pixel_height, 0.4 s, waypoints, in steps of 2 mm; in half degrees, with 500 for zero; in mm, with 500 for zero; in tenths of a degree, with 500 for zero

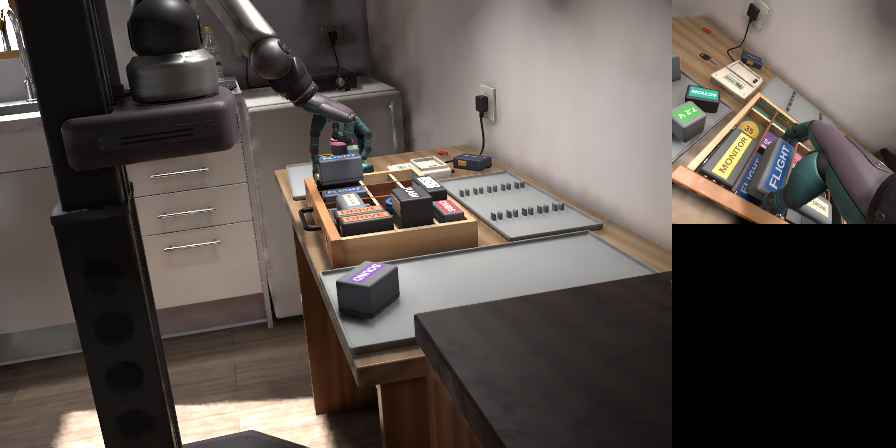R -23 310 1390, 0 100 0, 99 0 15, 83, tips 16 -2 124, 24 96 125, 6 96 125, -10 43 56, -22 42 51. Base. Camera 1195, -3 31 95, 100 10 0

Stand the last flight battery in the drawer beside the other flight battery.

R339166430499500500485t499517501i499490501m500492500r500500500l501499501 B500500500
